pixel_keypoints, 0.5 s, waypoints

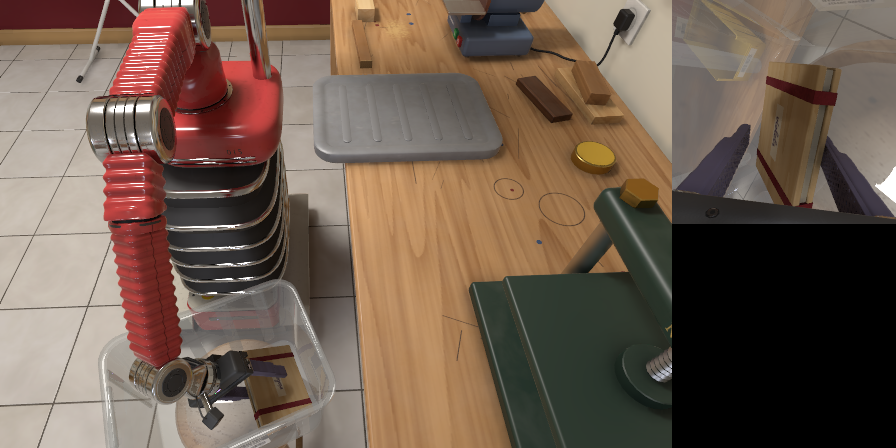R -152 345 935, 52 33 79, -75 62 23, 78. Camera 1470, 1 -63 -78

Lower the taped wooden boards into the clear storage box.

R391738520452717514410763522
